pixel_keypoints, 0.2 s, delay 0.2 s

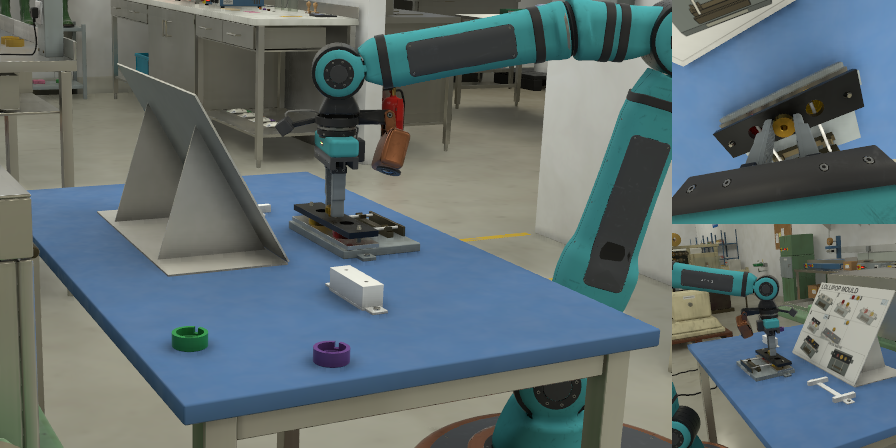R -2 -28 1842, -3 97 24, -24 -24 94, 27. Camera 476, 3 -97 -24

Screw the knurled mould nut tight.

R499367500506480497489468502
